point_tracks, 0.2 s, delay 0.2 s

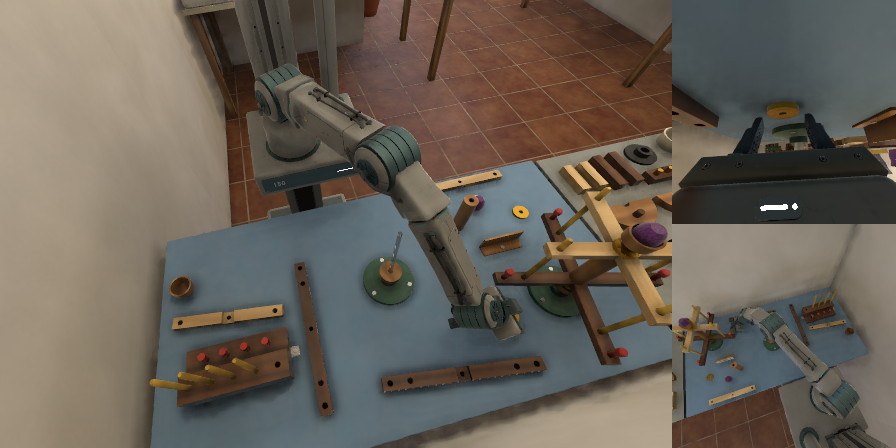R 442 225 749, 72 22 65, -24 -81 54, 58. Base. Camera 799, -5 -53 -84
0: (493.3, 311.2, 0.671)
1: (520.2, 328.2, 0.728)
2: (502.8, 297.8, 0.770)
base: (0.000, 0.000, 0.000)

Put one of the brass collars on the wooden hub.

0: (491.7, 312.4, 0.679)
1: (518.6, 329.1, 0.736)
2: (501.4, 299.1, 0.778)
